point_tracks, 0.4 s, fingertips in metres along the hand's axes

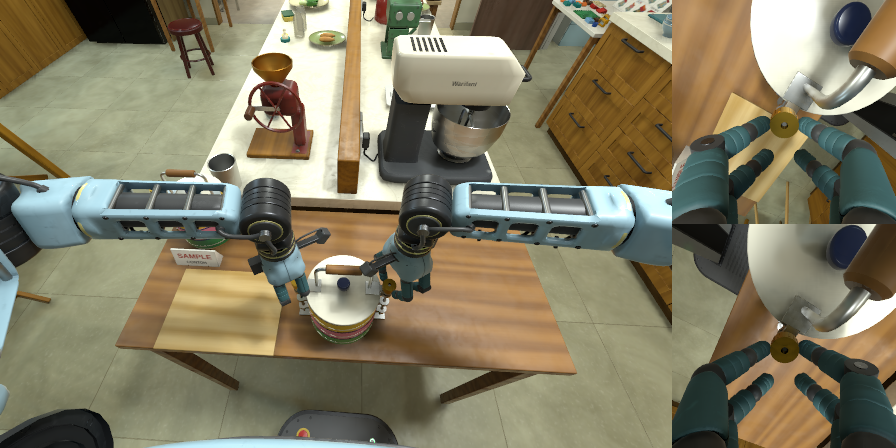R 121 111 563, 0 61 79, -46 -71 54, 24, tips 18 -20 131, 19 20 131, -19 18 131, -19 -18 131. L -93 117 559, 0 61 79, 46 71 -54, 24, tips 18 20 131, 19 -20 131, -19 -18 131, -19 18 131. Base. Head 4 53. Camera 683, 0 -60 -80
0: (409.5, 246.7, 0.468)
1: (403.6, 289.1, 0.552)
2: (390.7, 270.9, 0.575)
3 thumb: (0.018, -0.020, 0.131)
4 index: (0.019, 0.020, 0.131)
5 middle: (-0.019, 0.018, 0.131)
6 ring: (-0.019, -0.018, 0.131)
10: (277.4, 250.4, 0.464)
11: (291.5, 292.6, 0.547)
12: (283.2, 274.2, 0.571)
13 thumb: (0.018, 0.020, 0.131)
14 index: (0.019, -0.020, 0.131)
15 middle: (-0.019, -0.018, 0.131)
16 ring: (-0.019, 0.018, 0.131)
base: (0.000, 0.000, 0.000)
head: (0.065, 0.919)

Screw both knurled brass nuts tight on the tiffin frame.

0: (407.7, 244.6, 0.471)
1: (400.5, 281.9, 0.561)
2: (390.3, 273.4, 0.572)
3 thumb: (0.018, 0.000, 0.122)
4 index: (0.019, -0.010, 0.115)
5 middle: (-0.019, -0.011, 0.116)
6 ring: (-0.019, 0.011, 0.116)
10: (279.2, 252.5, 0.462)
11: (292.7, 289.2, 0.552)
12: (285.0, 281.0, 0.562)
13 thumb: (0.018, -0.005, 0.119)
14 index: (0.019, 0.017, 0.110)
15 middle: (-0.019, 0.018, 0.110)
16 ring: (-0.019, -0.018, 0.110)
head: (0.064, 0.918)
